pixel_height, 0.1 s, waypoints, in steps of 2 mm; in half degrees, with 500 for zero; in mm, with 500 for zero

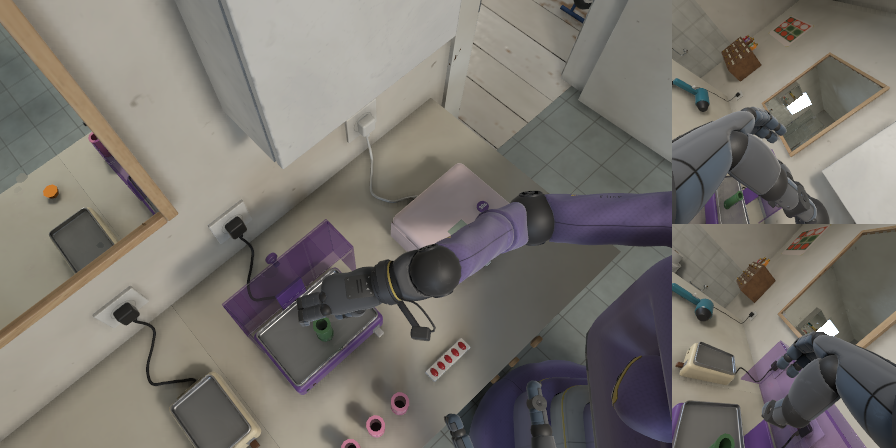R -89 848 236, -49 87 0, -87 -48 -13, 45, tips 17 10 106, 26 70 107, 7 70 107. L 129 682 73, -36 -13 92, 93 -1 36, 83, tips 17 11 104, 26 -92 107, 7 -92 107. Camera 2011, -7 91 42, 100 8 0

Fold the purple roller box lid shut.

R301282608500483510501t500500500i500500500m500500500 L494407664
